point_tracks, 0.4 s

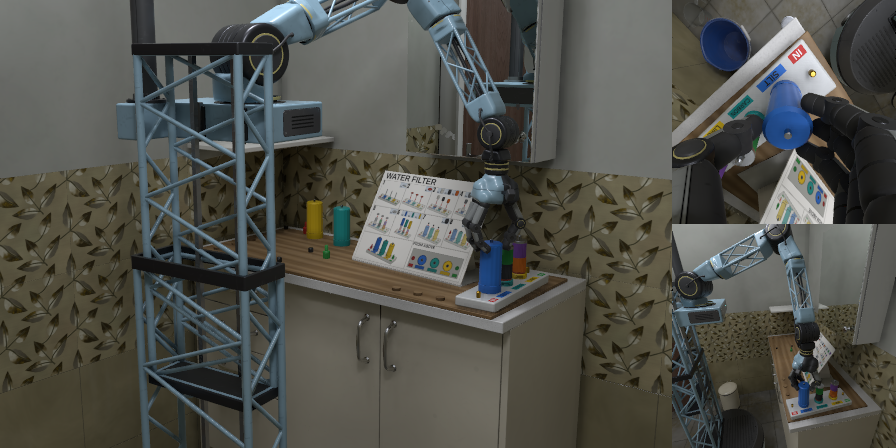R 398 47 2046, -1 98 21, -99 2 -15, 53, tips 0 -35 175, 30 26 176, 0 41 179, -30 26 177. Base. Camera 1493, 0 -98 -20
0: (494.3, 194.7, 2.022)
1: (505.8, 241.0, 2.052)
2: (478.3, 241.8, 2.041)
3: (0.000, -0.035, 0.175)
4: (0.030, 0.026, 0.176)
5: (0.000, 0.041, 0.179)
6: (-0.030, 0.026, 0.177)
base: (0.000, 0.000, 0.000)

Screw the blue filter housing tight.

0: (492.7, 195.2, 2.020)
1: (500.5, 239.4, 2.072)
2: (480.3, 244.4, 2.018)
3: (0.000, -0.042, 0.175)
4: (0.030, 0.034, 0.177)
5: (0.000, 0.047, 0.179)
6: (-0.030, 0.034, 0.178)
